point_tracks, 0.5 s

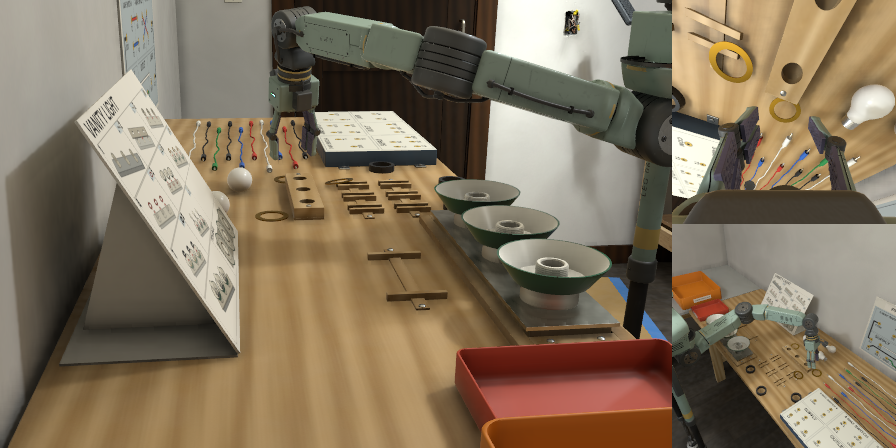R -88 -153 1522, -6 83 55, -87 22 -44, 63. Base. Camera 1253, 1 -95 -31
0: (292.7, 90.6, 1.457)
1: (309.2, 142.9, 1.541)
2: (271.6, 150.2, 1.504)
base: (0.000, 0.000, 0.000)

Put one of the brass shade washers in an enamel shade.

0: (288.3, 99.9, 1.486)
1: (303.6, 151.6, 1.568)
2: (266.4, 157.8, 1.532)
